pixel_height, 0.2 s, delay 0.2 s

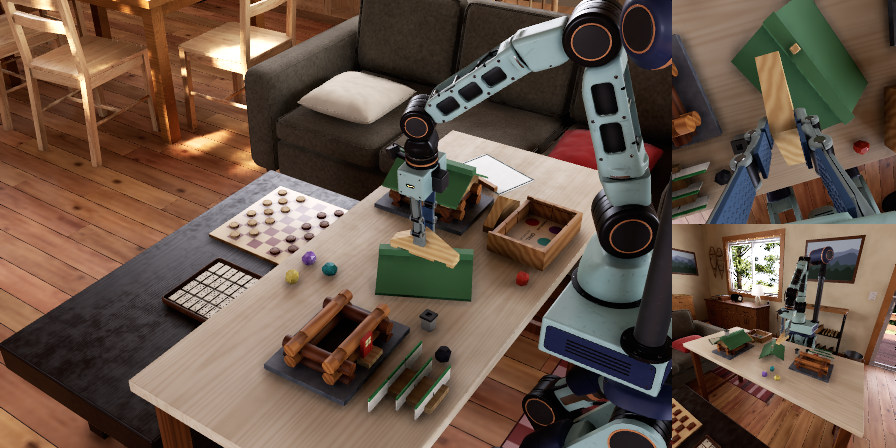R 160 926 1374, 7 99 11, 56 -13 82, 27. Base. Camera 1093, -1 55 84, 100 3 0

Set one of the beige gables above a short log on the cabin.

R388253159502499499491 B500500500
